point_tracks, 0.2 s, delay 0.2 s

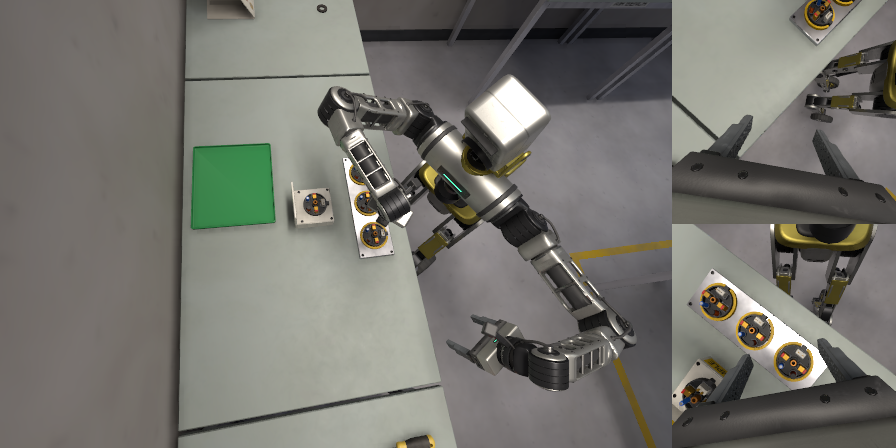R 149 -33 904, 9 4 99, 85 52 -10, 90. L 320 269 768, -36 0 93, 77 -57 30, 84. Base. Camera 953, 10 -34 -93
0: (389.4, 207.9, 0.785)
1: (369.9, 202.0, 0.910)
2: (402.3, 221.4, 0.899)
10: (505.8, 349.5, 0.656)
11: (476.7, 317.3, 0.784)
12: (449.8, 345.3, 0.753)
base: (0.000, 0.000, 0.000)

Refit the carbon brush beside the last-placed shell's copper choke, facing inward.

0: (388.6, 206.1, 0.787)
1: (370.7, 199.6, 0.912)
2: (402.1, 220.5, 0.899)
10: (505.8, 349.5, 0.656)
11: (476.7, 317.3, 0.784)
12: (449.9, 345.3, 0.753)
